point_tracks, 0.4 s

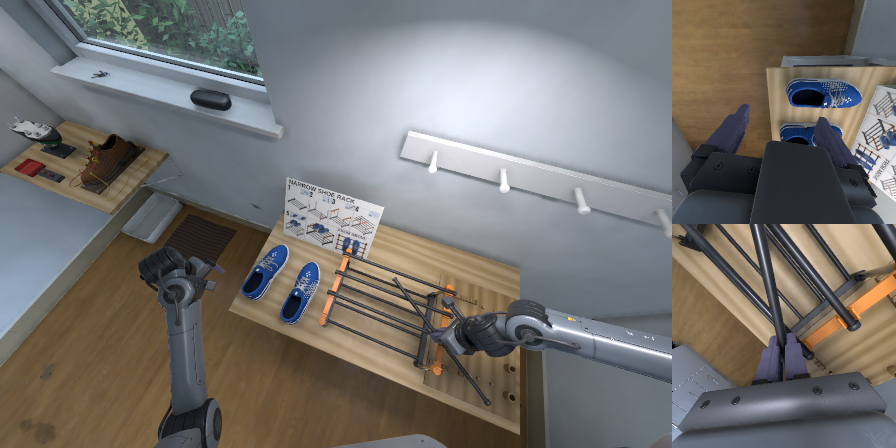R 310 341 683, -18 44 88, 81 -44 39, 11. L -407 190 712, 0 45 89, 52 -76 38, 94. Base. Camera 1791, 0 -45 -89
0: (463.7, 334.3, 0.578)
1: (433.4, 337.9, 0.677)
2: (439.7, 331.5, 0.689)
10: (184.3, 273.4, 0.604)
11: (219.9, 267.8, 0.733)
12: (193.2, 298.7, 0.690)
base: (0.000, 0.000, 0.000)

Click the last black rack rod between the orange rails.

0: (433.6, 335.6, 0.577)
1: (412.5, 339.0, 0.679)
2: (415.7, 333.3, 0.687)
10: (184.3, 273.4, 0.604)
11: (219.9, 267.7, 0.733)
12: (193.2, 298.7, 0.690)
